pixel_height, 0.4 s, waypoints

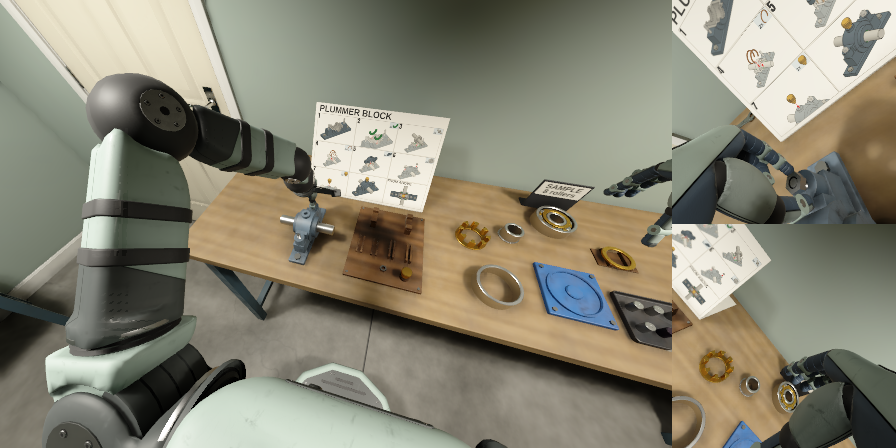R 441 254 220, 0 100 0, 25 0 97, 81, tips 13 -10 103, 18 89 104, 3 90 105, -11 90 102. L -72 508 487, 1 100 -2, 3 -2 -100, 13, tips 13 -21 105, 12 -58 106, 5 -36 60, -8 -33 54. Base. Head 14 52. Camera 597, 0 79 62, 100 0 0

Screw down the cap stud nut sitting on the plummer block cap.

R631212343 L313201088500414501487t501486496i502514496m500499500r500500500 B500500500
